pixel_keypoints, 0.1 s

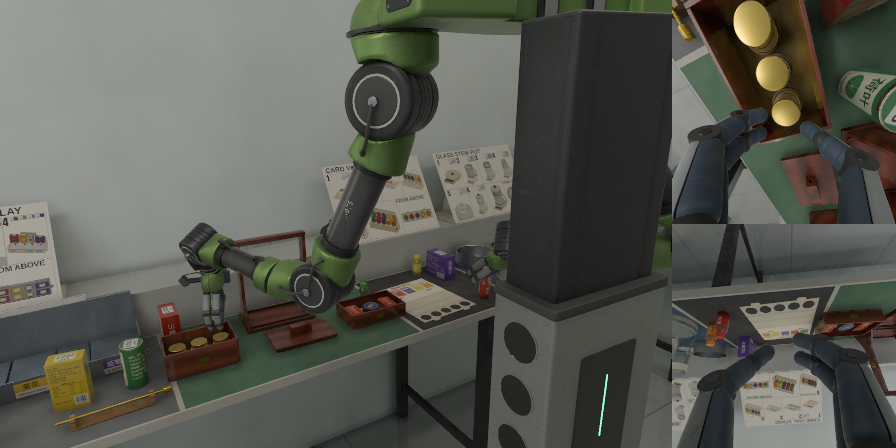R 390 141 1256, -30 53 80, -88 17 -45, 20, tips 0 -19 146, 12 18 147, -12 18 147. L -305 249 1200, 6 98 20, -1 -20 98, 36, tips 0 27 145, 12 -26 146, -12 -26 146. Base. Camera 664, -4 -96 -27

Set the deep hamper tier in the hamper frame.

R668545500648574501635579498t500500499i500500500m500501500 L370580452376635468375650476t500496499i500503499m500503500 B500500500
